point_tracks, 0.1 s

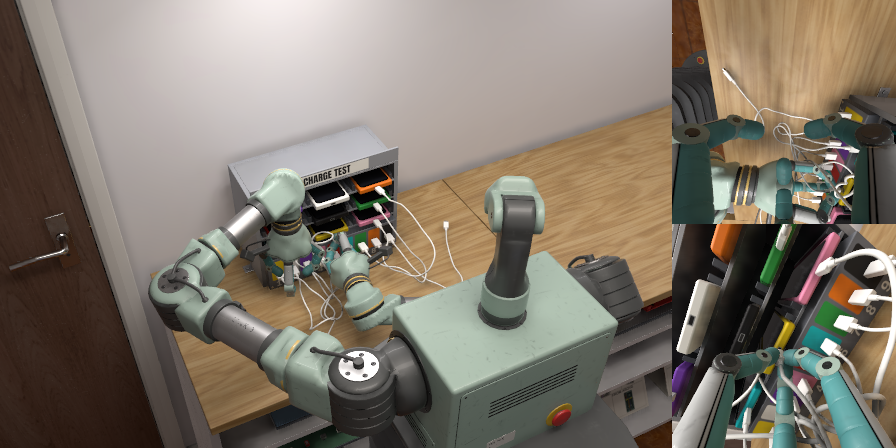R 4 44 1698, -26 -54 80, 2 82 57, 1, tips 0 -14 145, 6 3 145, -3 3 146. L -89 117 1550, 4 75 66, -86 -31 40, 47, tips 0 32 133, 27 -16 132, -27 -16 132. Base. Camera 1253, -3 -75 -66
0: (351.2, 274.1, 1.601)
1: (336.7, 238.7, 1.692)
2: (336.9, 246.1, 1.703)
3: (0.000, -0.014, 0.145)
4: (0.006, 0.003, 0.145)
5: (-0.003, 0.003, 0.146)
10: (287.3, 236.3, 1.471)
11: (278.2, 273.8, 1.563)
12: (305.5, 284.9, 1.536)
13: (0.000, 0.032, 0.133)
14: (0.027, -0.016, 0.132)
15: (-0.027, -0.016, 0.132)
base: (0.000, 0.000, 0.000)

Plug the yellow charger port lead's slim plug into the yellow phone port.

0: (349.4, 270.6, 1.609)
1: (334.8, 226.6, 1.685)
2: (335.5, 251.6, 1.725)
3: (0.000, 0.020, 0.119)
4: (-0.032, -0.019, 0.100)
5: (0.036, -0.020, 0.097)
10: (287.3, 236.4, 1.470)
11: (278.3, 273.9, 1.563)
12: (305.6, 285.0, 1.536)
